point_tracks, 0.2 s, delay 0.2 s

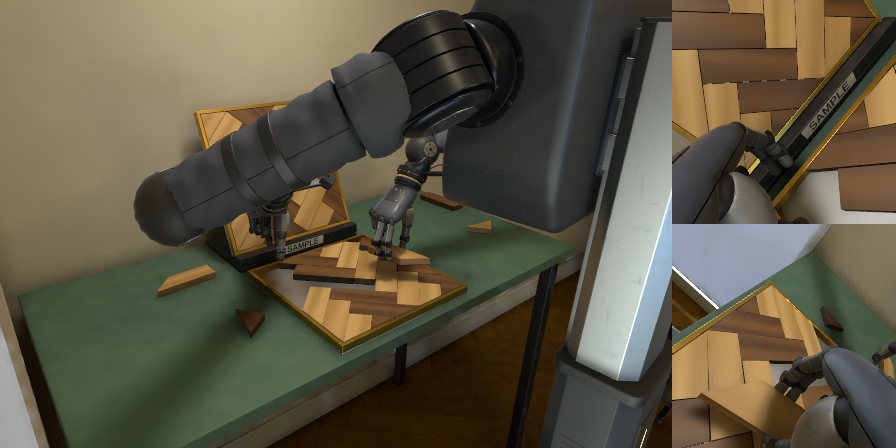R 125 55 1055, 1 92 40, -70 29 -66, 39, tips 15 20 124, 23 74 125, 6 74 125, -10 42 56, -22 42 51. L -127 52 1058, -1 92 39, 34 37 -86, 51, tips 15 -14 124, 24 -79 126, 7 -79 125, -10 -40 66, -21 -39 59. Base. Camera 1339, 1 -92 -39
0: (395.7, 196.2, 1.007)
1: (401.8, 244.4, 1.074)
2: (384.7, 253.4, 1.035)
3: (0.015, 0.020, 0.124)
4: (0.023, 0.074, 0.125)
5: (0.006, 0.074, 0.125)
6: (-0.010, 0.042, 0.056)
7: (-0.022, 0.042, 0.051)
10: (273.5, 194.4, 1.011)
11: (279.9, 254.0, 1.027)
12: (272.2, 240.5, 1.088)
13: (0.015, -0.014, 0.124)
14: (0.024, -0.079, 0.126)
15: (0.007, -0.079, 0.125)
16: (-0.010, -0.040, 0.066)
17: (-0.021, -0.039, 0.059)
base: (0.000, 0.000, 0.000)

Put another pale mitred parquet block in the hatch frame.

0: (339.6, 203.1, 0.970)
1: (349.8, 256.0, 1.023)
2: (329.0, 258.6, 1.012)
3: (0.015, 0.034, 0.121)
4: (0.023, 0.068, 0.124)
5: (0.006, 0.067, 0.124)
6: (-0.011, 0.042, 0.056)
10: (218.0, 199.6, 0.998)
11: (229.2, 259.2, 1.018)
12: (217.5, 246.5, 1.073)
14: (0.024, -0.080, 0.126)
